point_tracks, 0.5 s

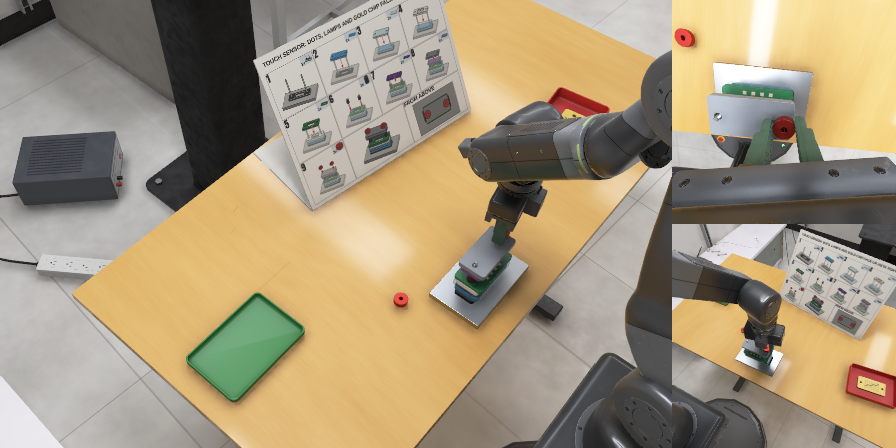R 274 10 1202, 0 60 80, 49 -69 53, 24. Base. Camera 1863, 0 -60 -80
0: (516.6, 181.4, 1.106)
1: (496.8, 238.3, 1.191)
2: (506.9, 219.6, 1.214)
base: (0.000, 0.000, 0.000)

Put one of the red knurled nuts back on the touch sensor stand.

0: (516.5, 181.6, 1.107)
1: (495.0, 241.8, 1.187)
2: (508.5, 216.8, 1.218)
